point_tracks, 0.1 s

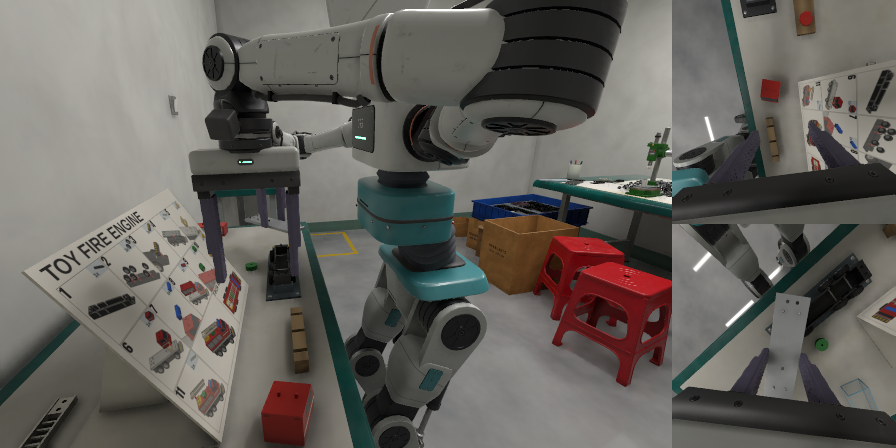R -191 -10 948, 1 95 31, -62 25 -74, 55. L -110 63 441, 2 95 30, -98 7 -17, 90. Base. Camera 395, -1 -95 -30
0: (269.2, 180.6, 0.911)
1: (281.5, 216.8, 0.976)
2: (262.5, 222.7, 0.920)
10: (248.9, 183.6, 0.405)
11: (217.0, 271.2, 0.432)
12: (296.3, 263.9, 0.450)
base: (0.000, 0.000, 0.000)

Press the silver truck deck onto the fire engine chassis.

0: (272.0, 183.6, 0.868)
1: (285.3, 222.6, 0.921)
2: (264.3, 226.6, 0.887)
10: (249.1, 183.7, 0.405)
11: (217.2, 271.3, 0.432)
12: (296.4, 263.9, 0.451)
